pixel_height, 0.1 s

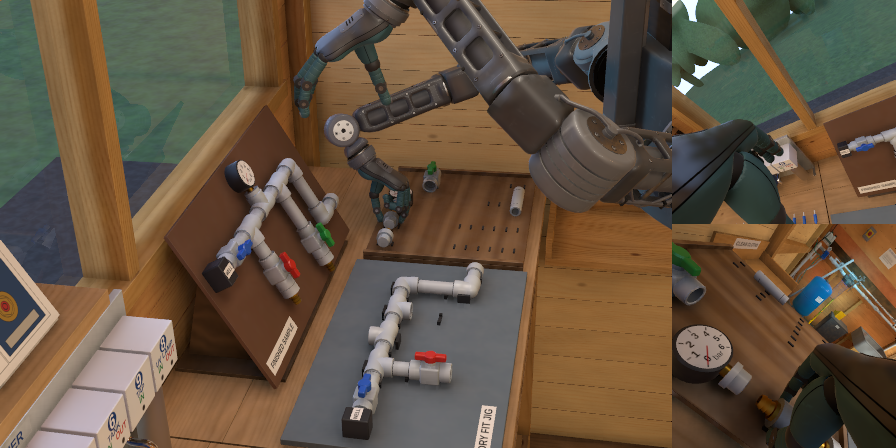R 67 1072 2012, -3 99 -13, 98 0 -22, 17, tips 15 24 124, 15 68 126, 7 44 73, -10 40 65. L -15 554 1398, 0 100 0, 100 0 10, 96, tips 15 12 123, 21 -106 124, 4 -106 125, -13 -107 122. Base. Camera 1107, -2 47 88, 100 5 0

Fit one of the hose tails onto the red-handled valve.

R390211048500500500485t501517496i502485496m500500497r500500497 L344100554 B500500500
